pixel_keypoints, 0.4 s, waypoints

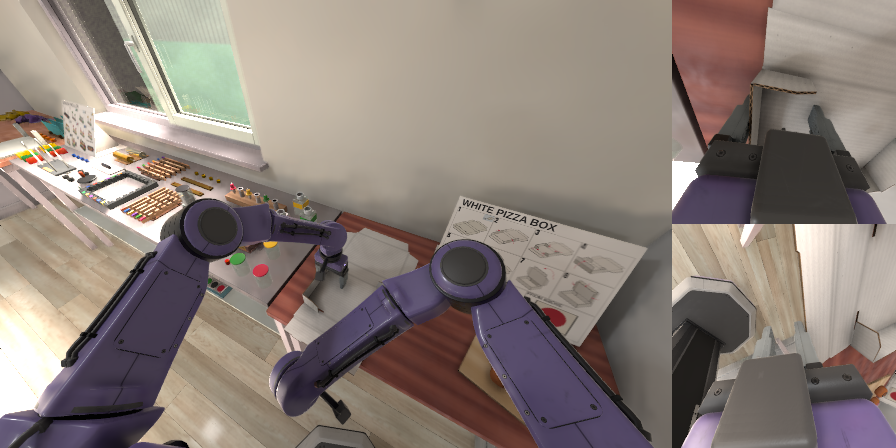R -30 375 573, 19 47 86, 47 -81 34, 30. L -14 185 766, 1 74 67, 87 33 -37, 77. Base. Camera 667, 0 -74 -67

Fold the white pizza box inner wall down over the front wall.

R479694461485712463496677470 L495551513508592512482573513 B500500501
